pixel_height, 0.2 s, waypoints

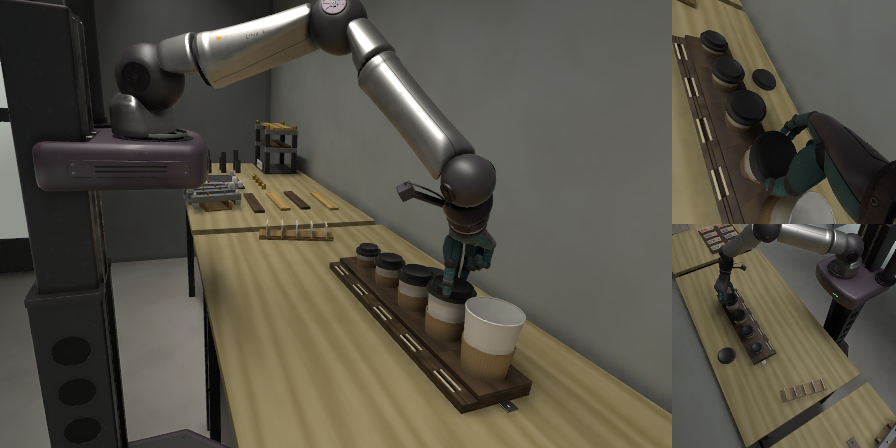R 242 314 686, -1 100 -1, 50 1 86, 71, tips 15 4 124, 24 90 125, 6 89 125, -10 41 64, -21 39 59. Base. Camera 448, 2 30 95, 100 -7 0

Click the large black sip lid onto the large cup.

R455278139499500505496t500503500i500498500m500498500r500500498l499500499 B500500500
